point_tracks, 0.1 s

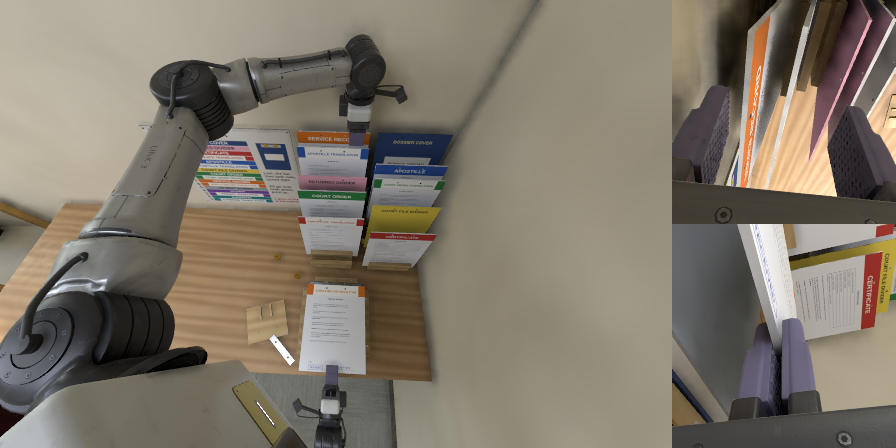R -12 471 725, 5 -88 48, 0 -48 -88, 4. L 56 -255 611, 0 39 92, -4 92 -39, 66. Base. Head 42 62. Camera 951, 0 -47 -88
0: (329.0, 416.3, 0.668)
1: (331.2, 368.1, 0.735)
2: (331.1, 368.8, 0.715)
10: (359.9, 88.0, 0.500)
11: (355.3, 141.8, 0.594)
12: (355.6, 117.8, 0.628)
base: (0.000, 0.000, 0.000)
head: (0.732, 1.081)

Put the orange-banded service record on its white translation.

0: (329.0, 415.8, 0.669)
1: (331.2, 367.8, 0.734)
2: (331.1, 368.5, 0.716)
10: (359.9, 88.7, 0.502)
11: (355.3, 142.3, 0.595)
12: (355.5, 118.3, 0.629)
